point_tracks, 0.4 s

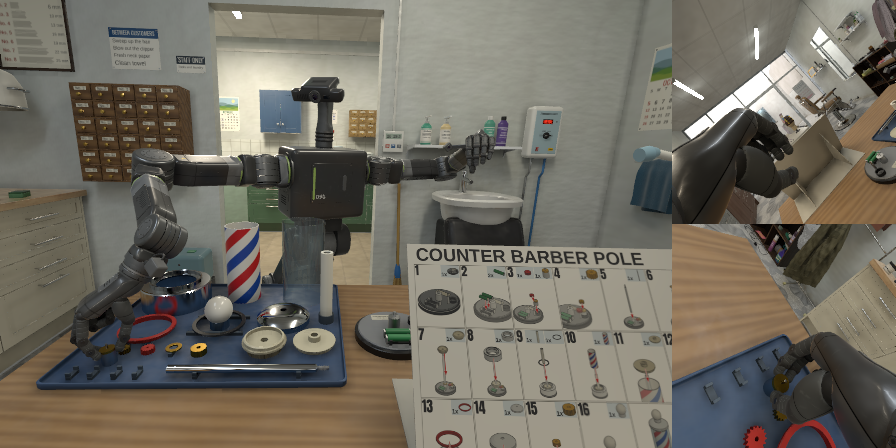R -418 227 601, -2 97 22, -84 10 -53, 17, tips 15 31 123, 24 64 125, 6 63 125, -9 40 59, -21 39 53. L 386 -166 927, -25 84 -49, 34 55 76, 16, tips 15 -31 124, 21 -62 125, 4 -62 126, -12 -62 122, -28 -65 109. Base. Camera 397, 2 -98 -22
0: (98.6, 285.7, 0.574)
1: (119.5, 343.6, 0.611)
2: (95.0, 349.7, 0.591)
3: (0.015, 0.031, 0.123)
4: (0.024, 0.064, 0.125)
5: (0.006, 0.063, 0.125)
6: (-0.009, 0.040, 0.059)
7: (-0.021, 0.039, 0.053)
10: (473.0, 134.8, 0.986)
11: (471.4, 168.8, 0.941)
12: (471.0, 160.1, 0.913)
13: (0.015, -0.031, 0.124)
14: (0.021, -0.062, 0.125)
15: (0.004, -0.062, 0.126)
16: (-0.012, -0.062, 0.122)
17: (-0.028, -0.065, 0.109)
base: (0.000, 0.000, 0.000)

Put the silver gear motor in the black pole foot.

0: (103.6, 257.6, 0.566)
1: (119.8, 318.7, 0.599)
2: (104.8, 322.4, 0.586)
3: (0.017, 0.045, 0.119)
4: (0.023, 0.057, 0.123)
5: (0.005, 0.057, 0.122)
6: (-0.010, 0.041, 0.057)
7: (-0.021, 0.040, 0.052)
14: (0.021, -0.063, 0.126)
15: (0.004, -0.063, 0.126)
